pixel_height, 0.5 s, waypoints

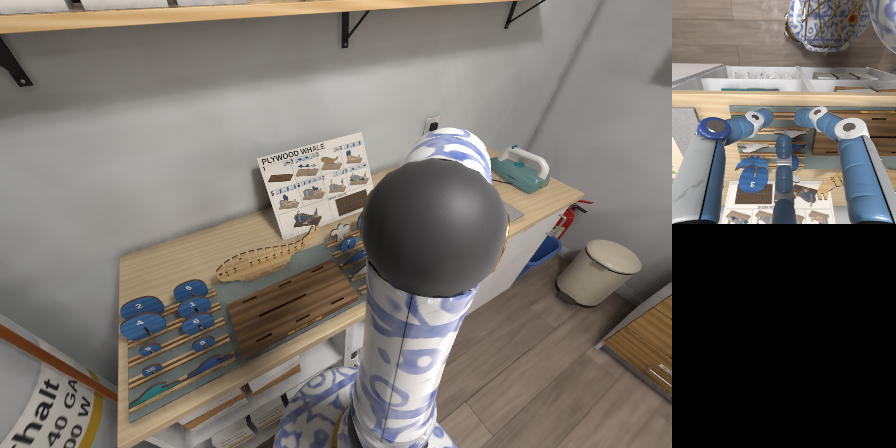R 195 498 418, 0 100 -1, -100 0 0, 26, tips 0 -21 147, 18 10 146, -18 11 146. Base. Camera 731, 0 68 74, 100 0 0

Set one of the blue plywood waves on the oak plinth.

R378246156501569499501t500500500i500500500m500500500
